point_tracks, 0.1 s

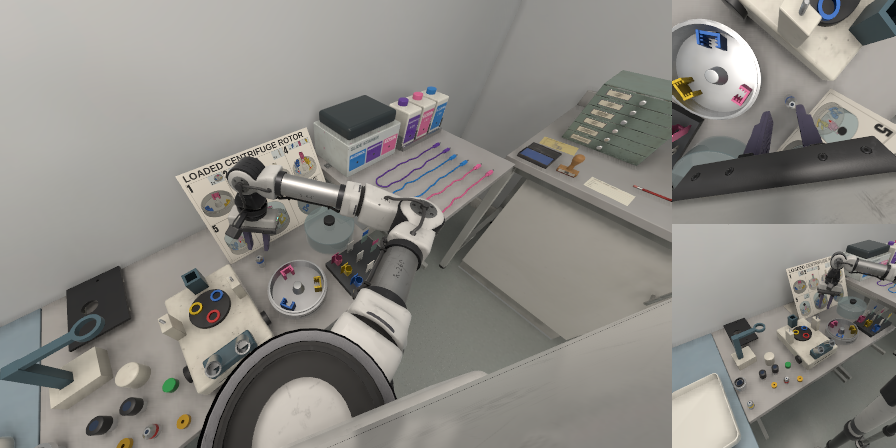R -215 59 651, -12 72 68, -99 -9 -8, 33. Base. Head -17 50. Camera 1447, 0 -64 -77
0: (252.6, 211.7, 0.570)
1: (267.3, 245.1, 0.654)
2: (247.8, 243.5, 0.649)
base: (0.000, 0.000, 0.000)
head: (-0.302, 0.880)

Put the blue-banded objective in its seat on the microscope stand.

0: (243.8, 220.5, 0.587)
1: (263.6, 248.0, 0.679)
2: (244.7, 248.9, 0.674)
head: (-0.300, 0.880)
